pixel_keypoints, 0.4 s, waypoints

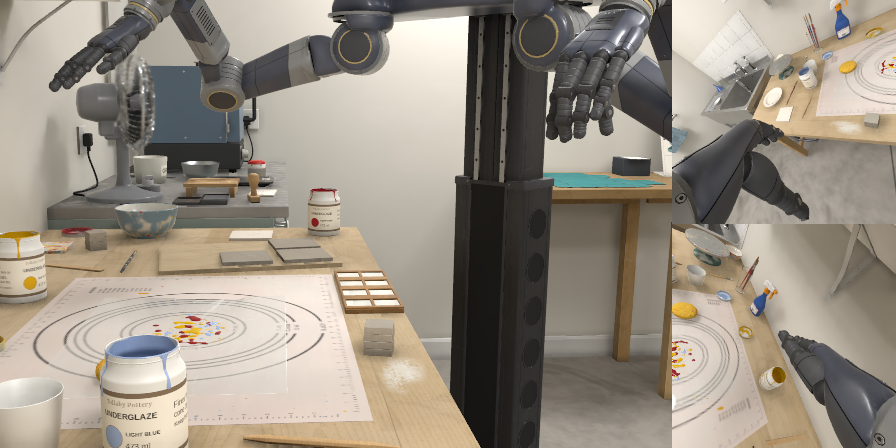R -363 -213 1266, 0 98 17, -71 12 -69, 31, tips 62 100 77, 26 141 101, 5 151 105, -17 141 101, -39 119 90. L 288 -113 886, 0 98 17, 71 -12 69, 96, tips 15 12 123, 21 -106 124, 4 -106 125, -13 -107 122, -28 -104 102. Base. Camera 1206, 0 -99 -17

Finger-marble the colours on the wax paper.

R279198500289309492278309509t470455509i491415526m502393478r507400479l514425490 B500500500
